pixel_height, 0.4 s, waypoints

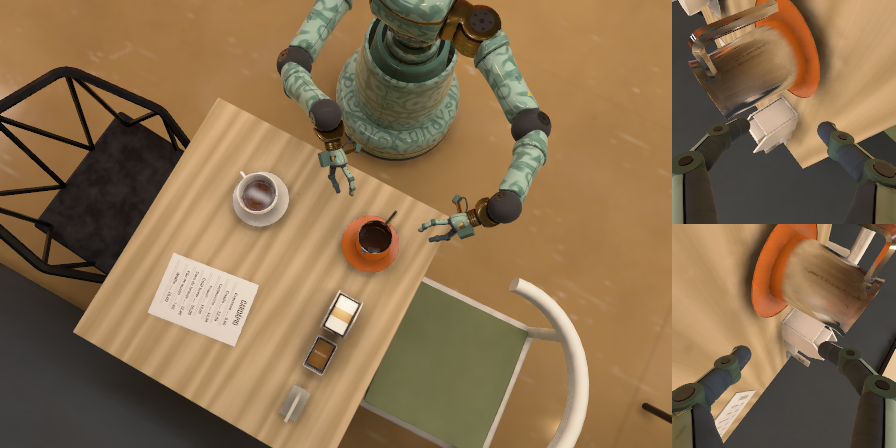R 18 1076 271, 23 50 -84, 57 -77 -30, 40, tips 0 -25 96, 0 25 97. L 202 1077 172, -83 49 -25, 55 78 -31, 40, tips 0 26 97, 0 -25 97. Camera 1169, 0 98 18, 100 0 0

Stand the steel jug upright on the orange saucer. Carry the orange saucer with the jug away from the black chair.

R344188097500500499500t500499500i500500500 L428232097498500500499t500500500i500500500
